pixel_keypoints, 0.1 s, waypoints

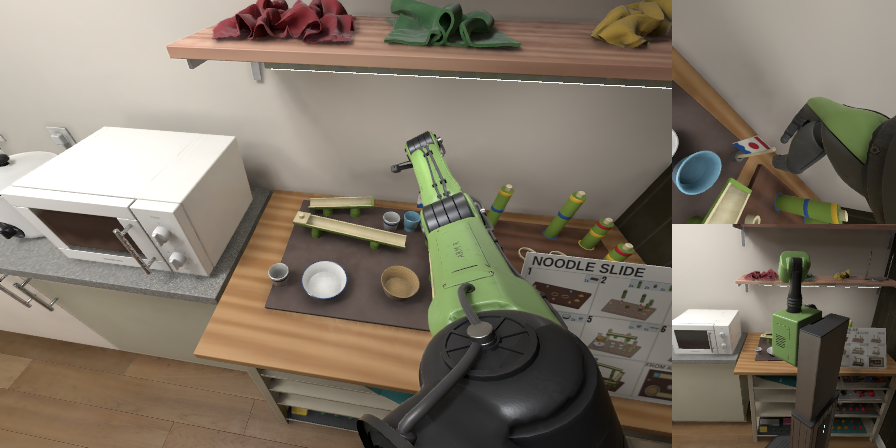R 306 -123 893, 44 69 57, 17 -69 70, 12, tips 15 27 124, 15 66 125, 6 44 74, -10 40 66. Base. Head -40 45. Camera 694, 0 -71 -70

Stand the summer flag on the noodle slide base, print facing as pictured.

R583398509594447511593441504t500500500i500500500m500500500r500501500 B500500500 E497498
